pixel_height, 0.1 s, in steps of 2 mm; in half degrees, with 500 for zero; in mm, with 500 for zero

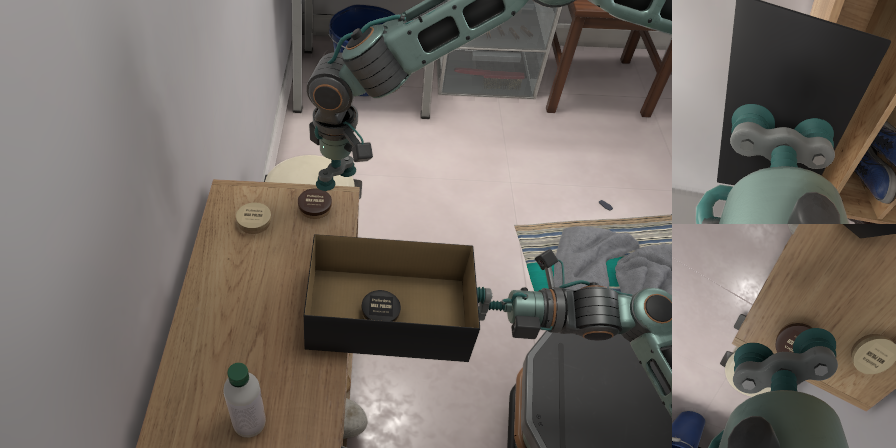R 0 760 781, 1 100 -1, -74 0 -68, 40. L 209 829 572, -100 -2 8, -2 100 0, 0. Camera 1419, 0 75 66, 100 0 0

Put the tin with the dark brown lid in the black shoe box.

R326175314500500500500 L470303295
